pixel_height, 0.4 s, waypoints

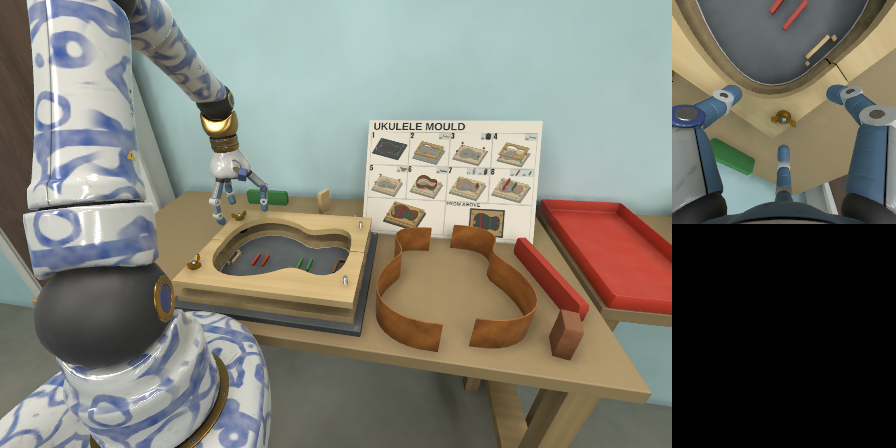R -255 354 692, 0 100 0, -100 0 -7, 104, tips 0 -60 147, 52 30 147, -52 29 146. Base. Camera 463, -2 51 86, 100 4 0

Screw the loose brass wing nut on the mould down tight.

R237206105501452501469t500512500i484490497m517490495 B500500500
